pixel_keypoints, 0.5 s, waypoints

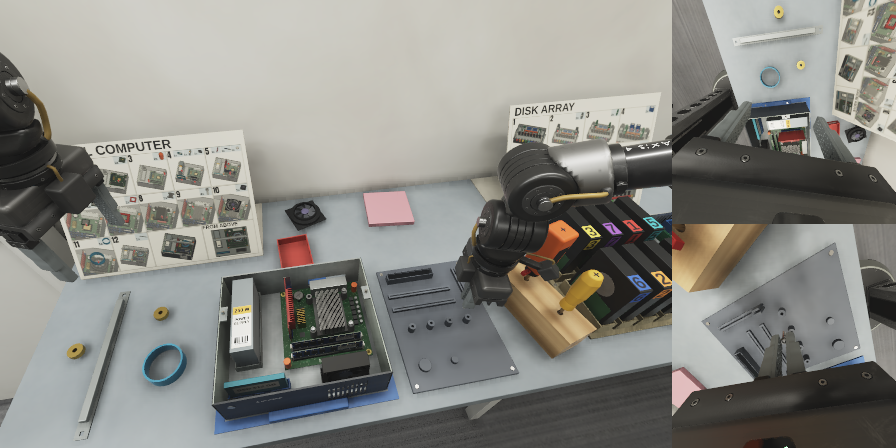R 255 144 632, 0 68 74, -7 73 -68, 8. L -330 26 443, 0 68 73, 18 -72 67, 87. Base. Head -3 47. Camera 648, 0 -68 -73

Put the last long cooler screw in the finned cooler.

R548501433540560440542575445 L195421503281486502227576502 B500500500 E501500
